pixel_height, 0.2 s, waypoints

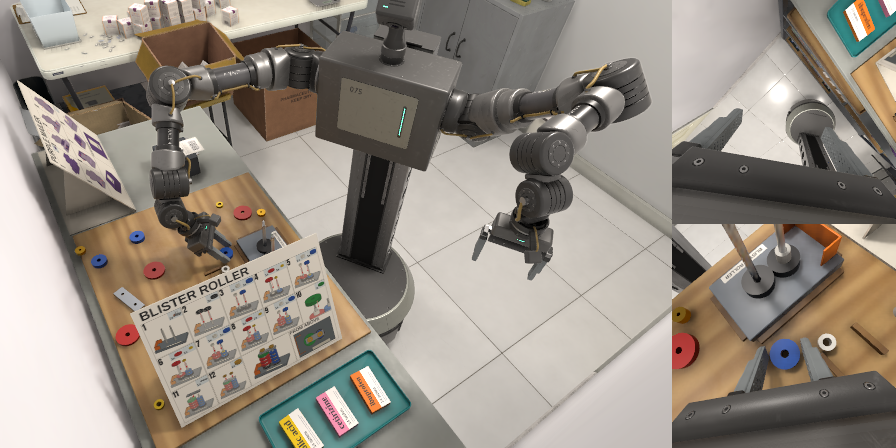R -233 1060 811, 57 82 4, 7 0 -100, 46. L 422 775 595, 0 100 0, -93 0 37, 110. Base. Camera 1090, 6 75 66, 100 -8 0

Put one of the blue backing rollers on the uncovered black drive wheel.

R225250030500500500454 L503263315
